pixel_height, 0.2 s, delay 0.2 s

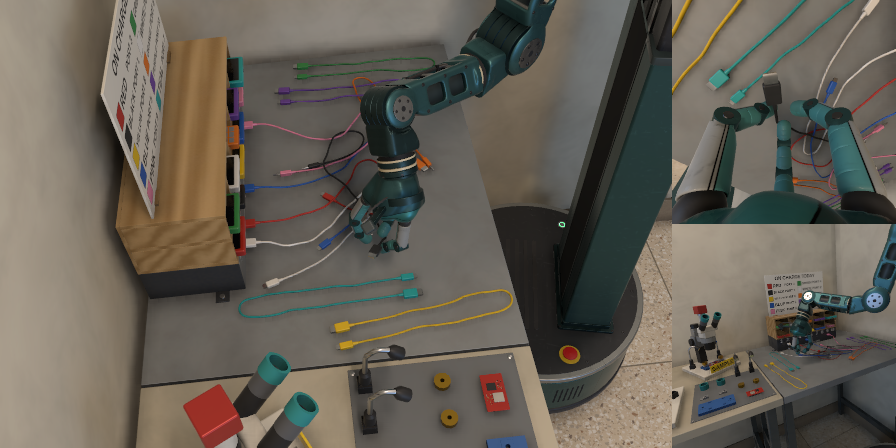R 10 990 755, -24 97 0, -49 -12 86, 19, tips 0 -18 153, 15 9 152, -15 9 152. Base. Camera 1058, -5 78 62, 100 6 0

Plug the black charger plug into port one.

R379240053500500500499t500500500i500500500m500500500 B500500500
